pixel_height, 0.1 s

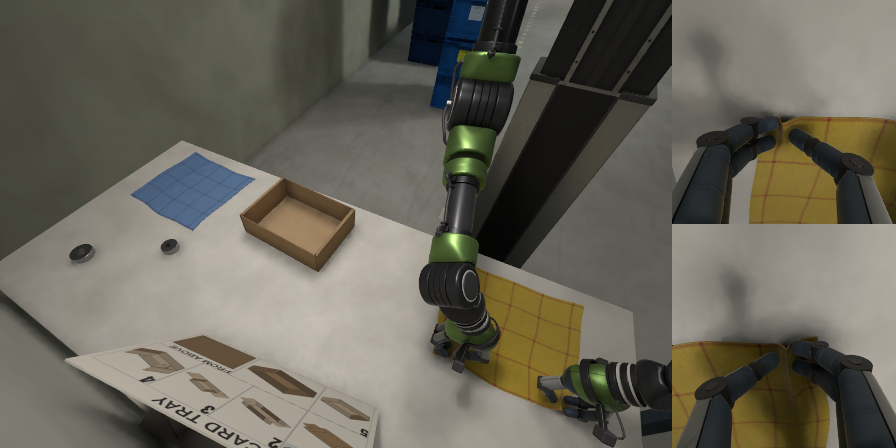R 241 677 224, 0 100 0, -88 0 47, 12, tips 0 -13 142, 12 16 144, -12 15 144. L 420 677 130, 0 100 0, -89 0 45, 12, tips 0 14 141, 12 -15 144, -12 -16 144. Base. Camera 693, -1 76 66, 100 2 0

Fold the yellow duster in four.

R455351016500500500509t500494504i500503503m500504503 L558400016500500500511t500506504i500496502m500496503 B500500500
